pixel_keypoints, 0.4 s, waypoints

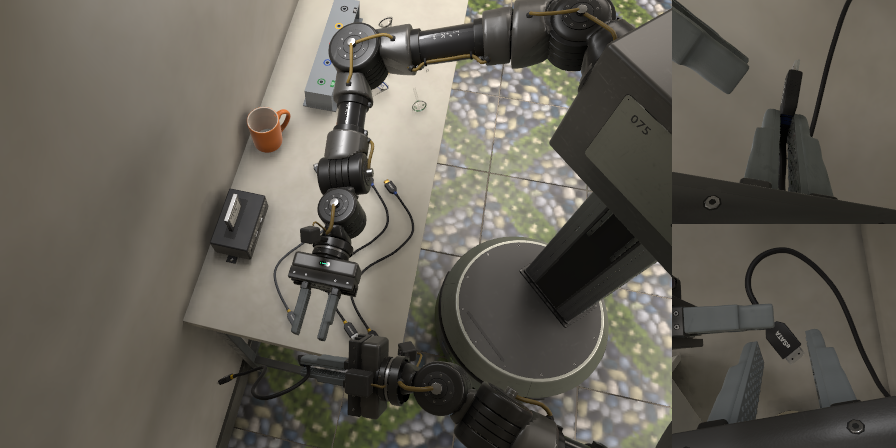R -42 171 875, -26 90 -34, -95 -17 26, 34. L -40 221 841, -92 -4 40, -2 100 6, 8. Camera 1203, -3 -41 -91

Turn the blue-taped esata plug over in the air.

R493554501485656483458649499 L546727500475713508471705493
